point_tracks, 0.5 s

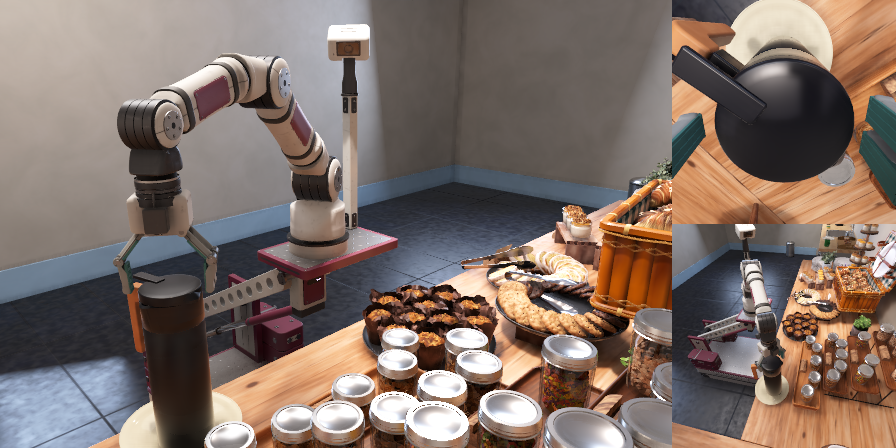R -254 96 819, 2 96 29, 99 -5 10, 110. Camera 608, -1 -95 -30
0: (160.2, 210.4, 0.784)
1: (125.2, 288.4, 0.813)
2: (212.3, 283.2, 0.826)

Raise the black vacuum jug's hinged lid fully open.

0: (159.8, 209.2, 0.783)
1: (125.2, 287.3, 0.813)
2: (212.2, 282.0, 0.825)
